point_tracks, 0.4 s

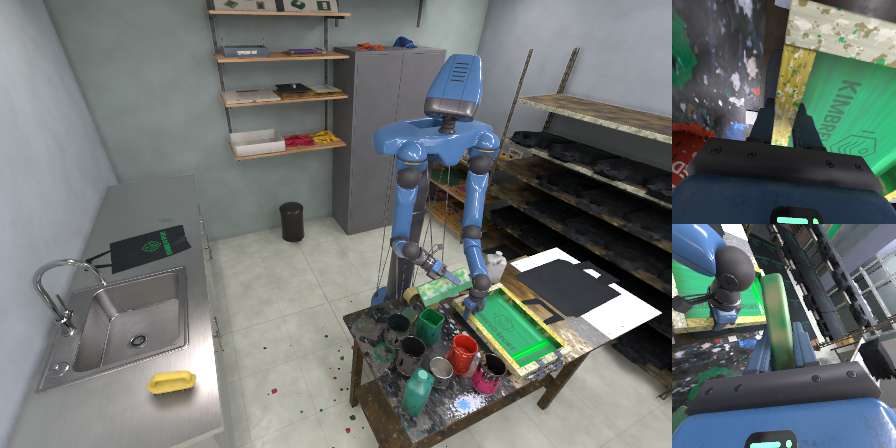R 500 242 1310, 81 58 -8, 5 -19 -98, 26. L 646 447 1519, -2 83 56, 92 -21 33, 28. Base. Camera 1260, 2 -83 -56
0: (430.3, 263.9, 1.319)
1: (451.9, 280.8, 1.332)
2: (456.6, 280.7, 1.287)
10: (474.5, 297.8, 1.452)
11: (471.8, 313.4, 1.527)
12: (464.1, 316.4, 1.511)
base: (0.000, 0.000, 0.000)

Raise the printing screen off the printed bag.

0: (430.1, 263.4, 1.320)
1: (453.0, 280.2, 1.320)
2: (455.0, 280.2, 1.301)
10: (482.0, 286.2, 1.392)
11: (478.1, 305.5, 1.454)
12: (474.8, 306.7, 1.447)
